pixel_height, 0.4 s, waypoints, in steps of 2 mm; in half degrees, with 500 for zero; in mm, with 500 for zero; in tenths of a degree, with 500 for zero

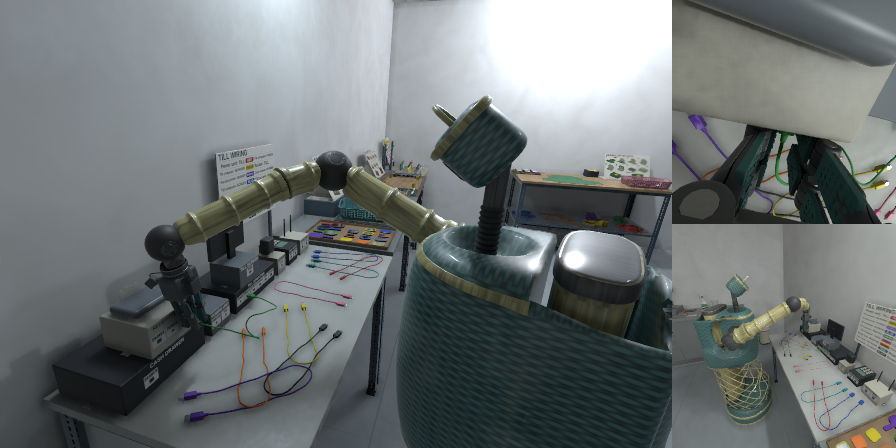R -365 535 804, 12 98 15, 30 -18 93, 20. Base. Camera 1474, 1 31 95, 100 -2 0

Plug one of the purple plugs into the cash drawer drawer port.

R193315473500500500511 B500500500
